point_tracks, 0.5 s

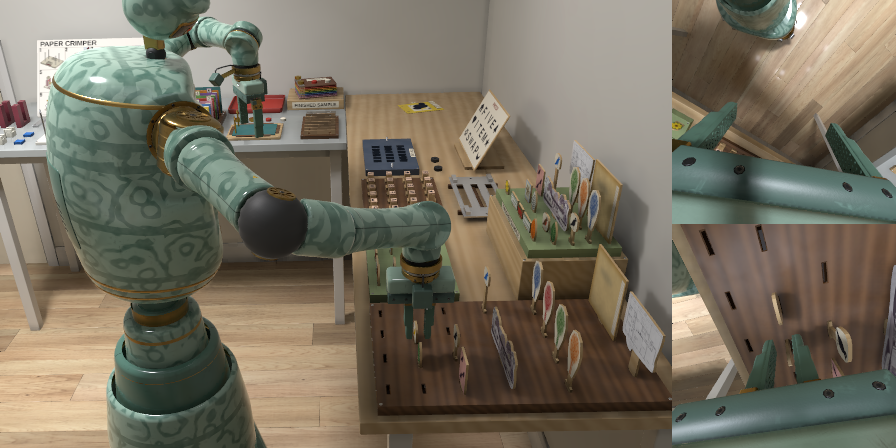R 145 188 1128, 3 89 46, 100 -2 -1, 21. L -213 -249 1610, 2 88 47, -42 -41 81, 110. Base. Camera 748, -2 -88 -47
0: (419.5, 271.8, 1.072)
1: (405.5, 329.8, 1.128)
2: (428.8, 329.3, 1.128)
10: (246.1, 77.2, 1.554)
11: (242.5, 117.1, 1.663)
12: (258.7, 132.1, 1.558)
base: (0.000, 0.000, 0.000)

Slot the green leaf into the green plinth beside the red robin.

0: (422.0, 287.0, 1.056)
1: (407.7, 345.3, 1.112)
2: (431.3, 344.8, 1.111)
10: (246.1, 77.2, 1.554)
11: (242.6, 117.1, 1.663)
12: (258.8, 132.1, 1.558)
